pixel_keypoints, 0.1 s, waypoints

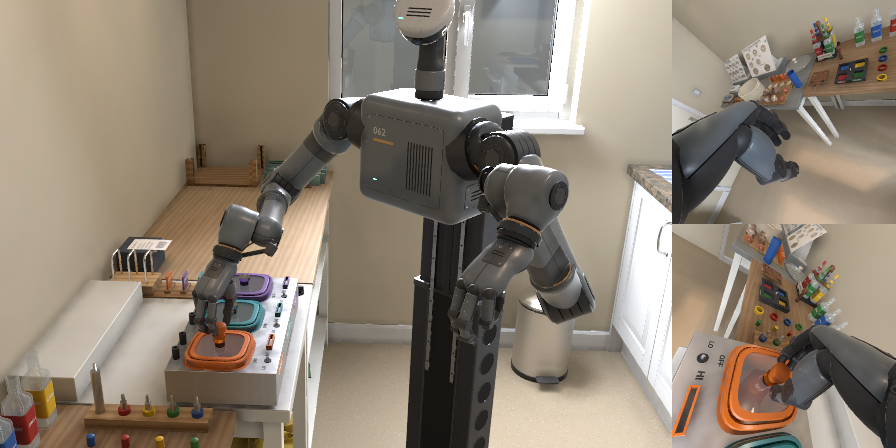R -251 214 1520, -1 93 37, -49 32 -81, 33, tips 17 22 123, 26 72 125, 6 71 124, -13 41 60. L 210 153 1059, -1 93 37, 72 -25 65, 36, tips 17 -20 124, 26 -73 124, 6 -73 124, -13 -40 67. Base. Camera 1767, 1 -93 -36

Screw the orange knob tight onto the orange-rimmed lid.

R379572500380637503385657497t500500500i500501500m500501500r500499505 L646544499650642500626663497t500500500i500500500m500499500r500500500 B500500501
